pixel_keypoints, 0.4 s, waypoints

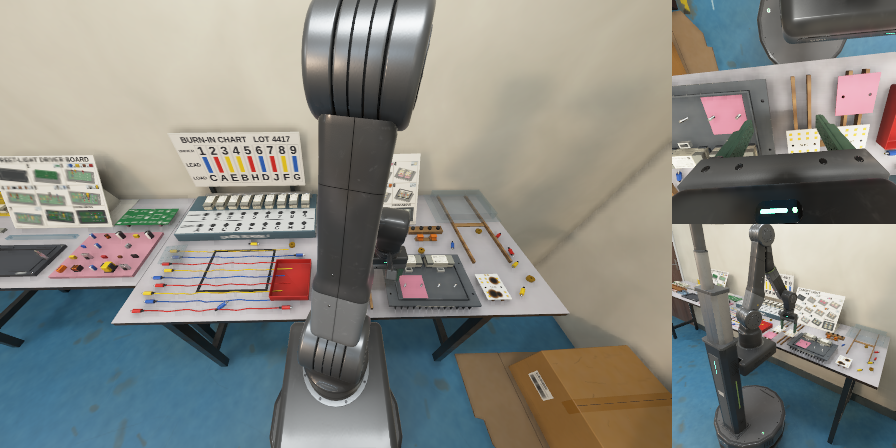R 136 160 687, 1 71 71, -100 1 0, 90. Base. Head 0 45. Camera 709, 0 -71 -71

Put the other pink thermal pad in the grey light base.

R512545497528580499492582496 B500500500
